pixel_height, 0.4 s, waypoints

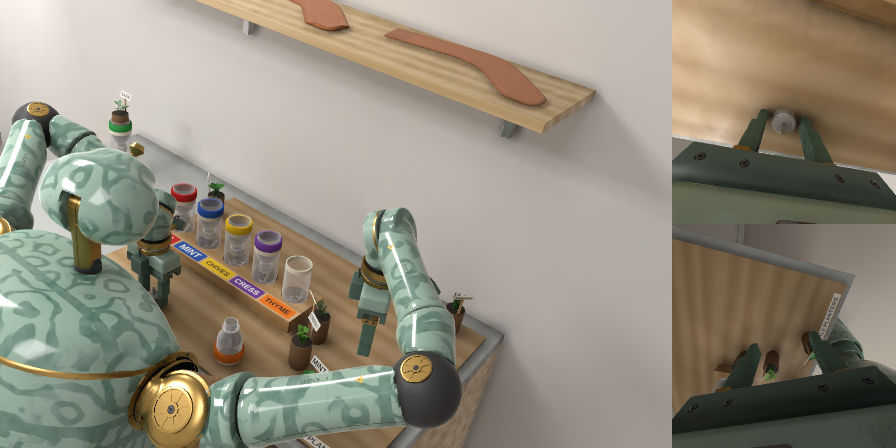R 167 748 865, 0 100 0, -19 0 -98, 68. L -251 906 1094, 0 100 0, 80 0 -60, 45. Base. Camera 929, 8 52 85, 99 -15 0

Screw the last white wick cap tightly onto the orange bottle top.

R367333181 L153293024500501500488 B500500500
